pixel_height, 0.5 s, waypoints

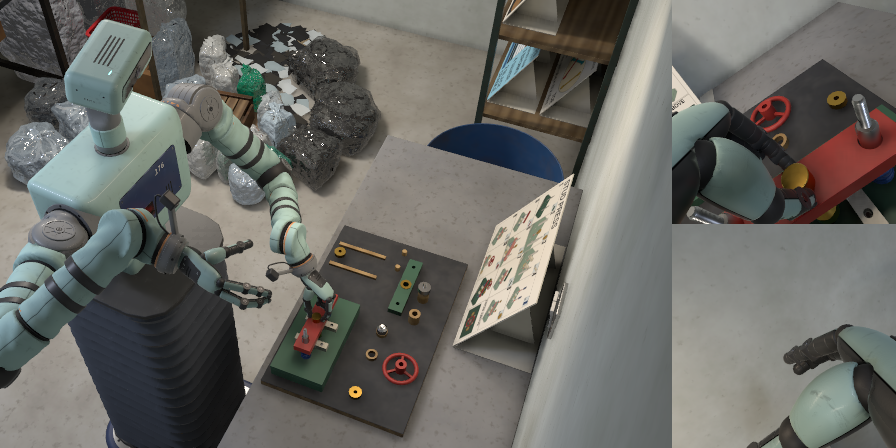R -112 946 737, 90 28 34, 33 9 -94, 81, tips 13 -10 103, 18 89 104, 3 90 105. L -26 1480 1020, -12 96 -25, -93 -2 38, 10, tips 14 -24 105, 13 -54 106, 5 -38 53. Base. Camera 1608, 1 75 66, 100 -1 0

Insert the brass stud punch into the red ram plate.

R255269662 L316315128500500500514t500508500i500488500m500500505
